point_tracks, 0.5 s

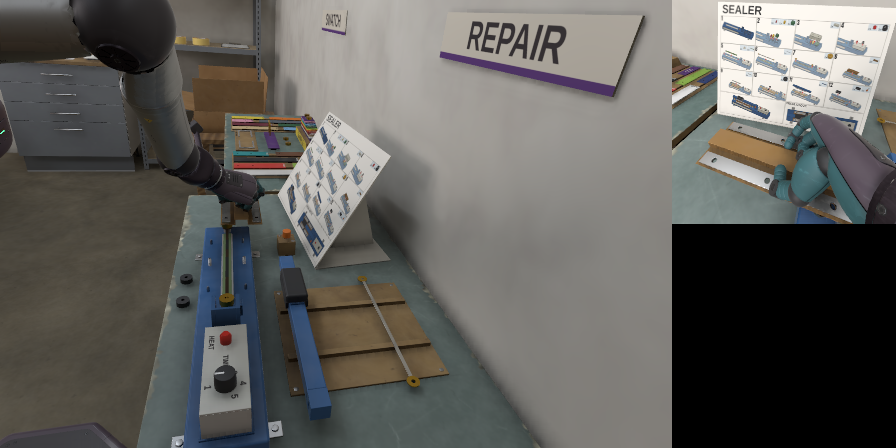R -230 -54 970, -19 47 86, 97 -7 25, 15, tips 17 26 107, 17 66 108, 7 45 63, -10 43 56, -22 42 51. Base. Camera 511, 8 -89 -45
0: (239.2, 172.2, 0.866)
1: (232.5, 201.2, 0.966)
2: (247.3, 200.4, 0.975)
3: (0.017, 0.026, 0.107)
4: (0.017, 0.066, 0.108)
5: (0.007, 0.045, 0.063)
6: (-0.010, 0.043, 0.056)
7: (-0.022, 0.042, 0.051)
base: (0.000, 0.000, 0.000)

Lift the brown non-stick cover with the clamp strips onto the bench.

0: (244.2, 170.7, 0.960)
1: (240.6, 197.0, 1.062)
2: (248.3, 196.6, 1.067)
3: (0.018, 0.035, 0.103)
4: (0.019, 0.056, 0.103)
6: (-0.011, 0.043, 0.056)
